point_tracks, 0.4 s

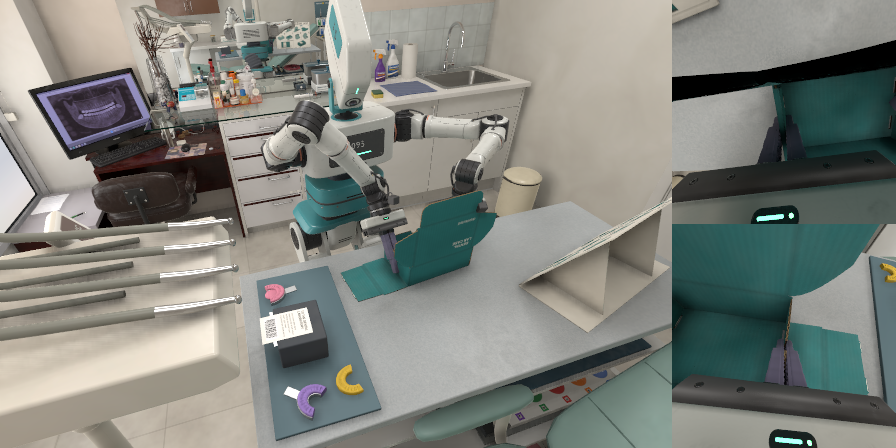R 182 132 1054, 28 96 -5, -92 25 -28, 3. L 373 69 1114, 5 82 57, -92 25 -29, 8. Base. Camera 742, -4 -82 -58
0: (384.8, 228.6, 1.059)
1: (399.6, 266.3, 1.057)
2: (393.0, 268.5, 1.050)
10: (459.6, 212.9, 1.045)
11: (450.1, 246.1, 1.110)
12: (457.6, 243.6, 1.118)
base: (0.000, 0.000, 0.000)

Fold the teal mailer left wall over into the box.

0: (384.3, 225.5, 1.055)
1: (402.0, 262.4, 1.055)
2: (389.7, 266.4, 1.044)
10: (460.0, 213.4, 1.045)
11: (450.1, 246.5, 1.110)
12: (457.6, 244.0, 1.118)
